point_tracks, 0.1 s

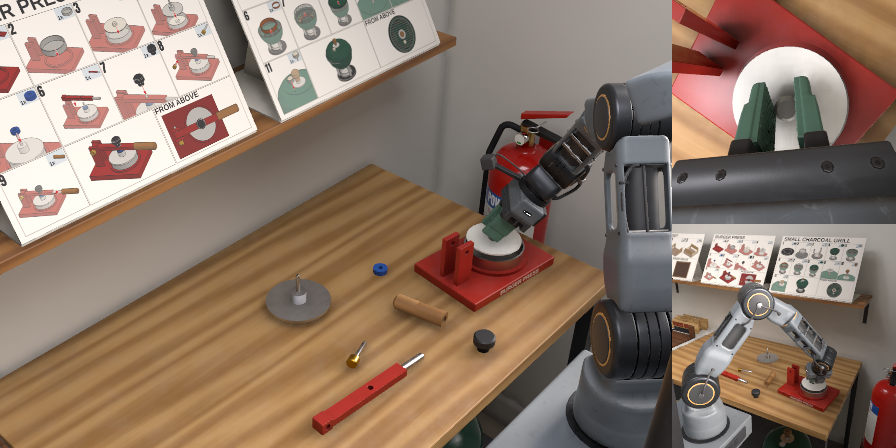R 300 8 1701, -60 62 51, 11 -56 82, 20. Base. Camera 1068, 0 -82 -57
0: (537.4, 186.6, 1.640)
1: (492.8, 233.0, 1.684)
2: (492.2, 221.1, 1.717)
base: (0.000, 0.000, 0.000)

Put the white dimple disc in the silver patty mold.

0: (537.3, 188.3, 1.642)
1: (493.2, 231.9, 1.695)
2: (492.9, 225.9, 1.712)
